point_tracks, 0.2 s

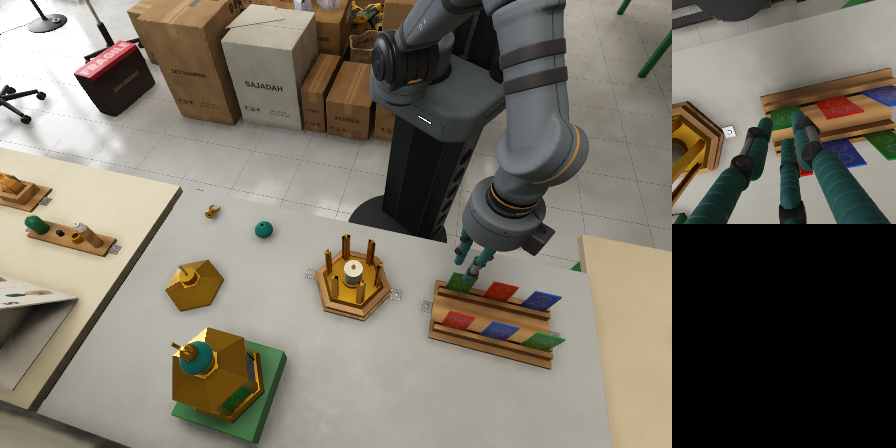R 250 78 658, 3 56 83, 97 -22 11, 26. Base. Camera 718, -2 -56 -83
0: (489.7, 229.9, 0.558)
1: (457.0, 267.8, 0.655)
2: (479.9, 261.9, 0.660)
base: (0.000, 0.000, 0.000)

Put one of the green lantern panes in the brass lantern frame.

0: (487.3, 235.8, 0.569)
1: (455.5, 272.2, 0.665)
2: (478.0, 266.4, 0.671)
